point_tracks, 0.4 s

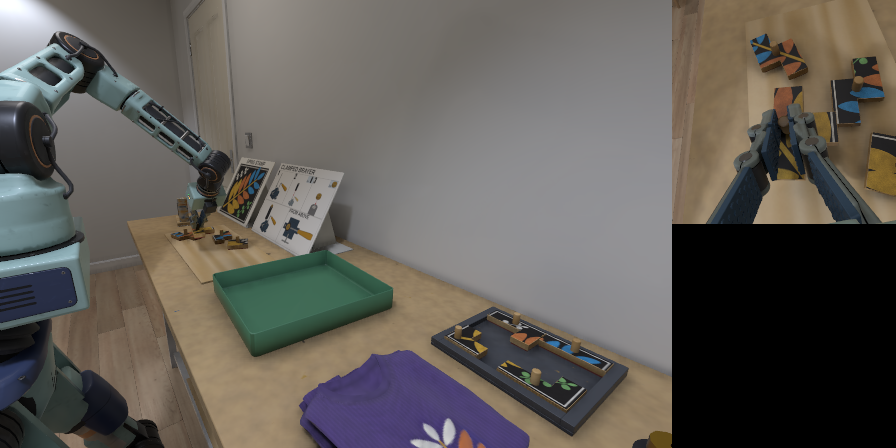R -454 -6 1074, -47 53 71, 76 -17 63, 11. Base. Camera 385, 0 -96 -27
0: (203.2, 200.1, 0.989)
1: (191.8, 222.0, 1.065)
2: (201.4, 220.4, 1.084)
base: (0.000, 0.000, 0.000)

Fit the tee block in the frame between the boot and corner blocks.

0: (214.8, 201.3, 0.904)
1: (214.4, 222.8, 1.002)
2: (221.3, 222.3, 1.008)
